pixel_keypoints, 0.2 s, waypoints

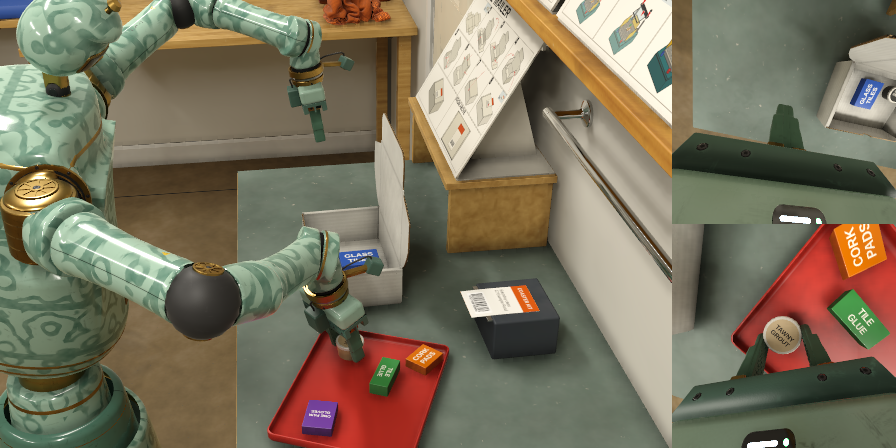R 18 201 1481, 23 74 63, 61 39 -69, 46. L -34 -182 1833, 17 85 50, 14 48 -86, 0. Base. Camera 933, -3 -87 -50

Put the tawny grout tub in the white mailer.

R492588494499653492520676497 L472285500 B500500500
